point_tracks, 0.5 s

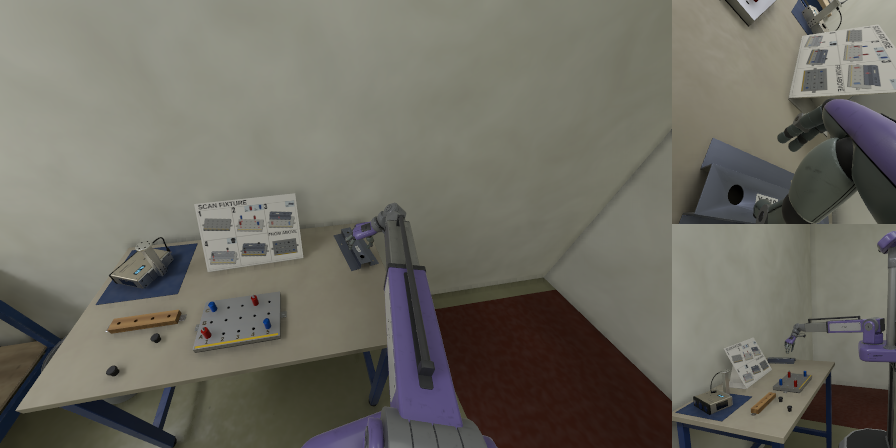R 101 96 1047, -4 62 78, -100 -2 -4, 64, tips 15 8 122, 24 87 123, 6 87 123, -9 31 79, -18 32 70. Base. Head -16 39. Camera 840, 0 -77 -63
0: (361.7, 228.5, 0.953)
1: (367.8, 245.3, 1.048)
2: (348.6, 245.0, 1.045)
3: (0.015, 0.008, 0.122)
4: (0.024, 0.087, 0.123)
5: (0.006, 0.087, 0.123)
6: (-0.009, 0.031, 0.079)
7: (-0.018, 0.032, 0.070)
base: (0.000, 0.000, 0.000)
head: (-0.285, 0.686)

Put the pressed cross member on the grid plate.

0: (360.0, 222.0, 1.011)
1: (363.5, 234.0, 1.122)
2: (346.4, 237.7, 1.102)
6: (-0.009, 0.031, 0.078)
7: (-0.018, 0.032, 0.071)
